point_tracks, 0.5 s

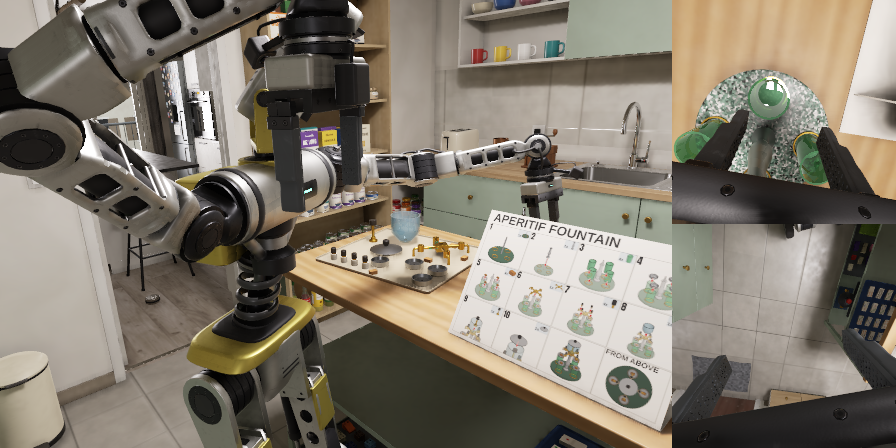R -10 -40 457, 5 96 29, 47 -28 84, 110. L 534 10 1153, 16 98 12, -81 20 -54, 68. Base. Camera 555, -5 -96 -29
0: (317.7, 57.2, 0.422)
1: (289.0, 198.7, 0.402)
2: (352.6, 171.9, 0.511)
10: (539.8, 180.1, 1.139)
11: (535.1, 230.5, 1.129)
12: (554.6, 223.4, 1.177)
base: (0.000, 0.000, 0.000)

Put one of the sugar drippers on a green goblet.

0: (316.9, 56.7, 0.423)
1: (288.3, 198.0, 0.403)
2: (352.0, 171.5, 0.512)
10: (484.9, 186.7, 1.181)
11: (472.5, 234.3, 1.182)
12: (502.6, 230.4, 1.201)
